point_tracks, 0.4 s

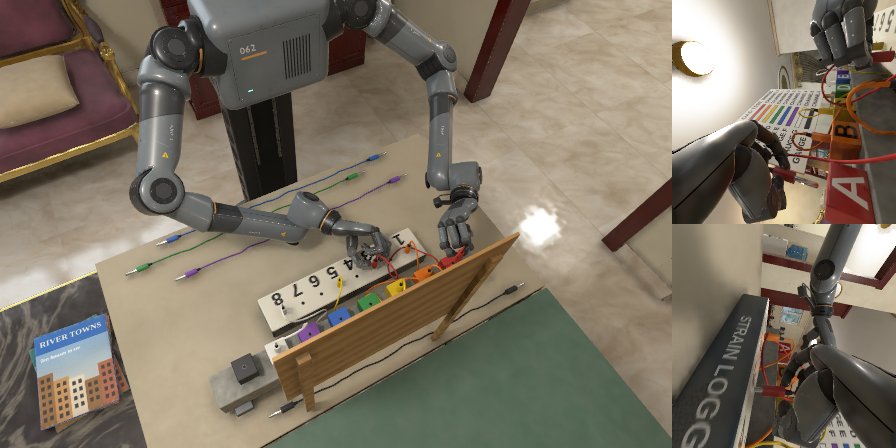R 98 98 1071, 39 92 -8, 91 -40 -11, 7, tips 16 30 108, 25 63 109, 6 44 73, -13 41 66. L 278 74 986, 19 97 -16, 64 1 77, 0, tips 8 -36 107, 24 -53 111, 6 -46 63, -14 -44 56. Base. Camera 1896, 3 -52 -86
0: (355.7, 218.1, 1.081)
1: (370.2, 265.3, 1.072)
2: (380.2, 261.1, 1.069)
3: (0.016, 0.030, 0.108)
4: (0.025, 0.063, 0.109)
5: (0.006, 0.044, 0.073)
6: (-0.013, 0.041, 0.066)
10: (446.7, 204.5, 1.006)
11: (460.7, 255.8, 0.994)
12: (456.9, 256.2, 0.978)
13: (0.008, -0.036, 0.107)
14: (0.024, -0.053, 0.111)
15: (0.006, -0.046, 0.063)
16: (-0.014, -0.044, 0.056)
base: (0.000, 0.000, 0.000)

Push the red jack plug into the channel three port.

0: (357.8, 215.7, 1.068)
1: (372.8, 263.2, 1.064)
2: (381.6, 259.6, 1.062)
3: (0.017, 0.034, 0.108)
4: (0.025, 0.064, 0.109)
5: (0.006, 0.044, 0.075)
6: (-0.013, 0.041, 0.067)
10: (446.5, 204.5, 1.006)
11: (460.6, 255.7, 0.994)
12: (456.8, 256.2, 0.978)
13: (0.018, -0.048, 0.102)
14: (0.023, -0.039, 0.102)
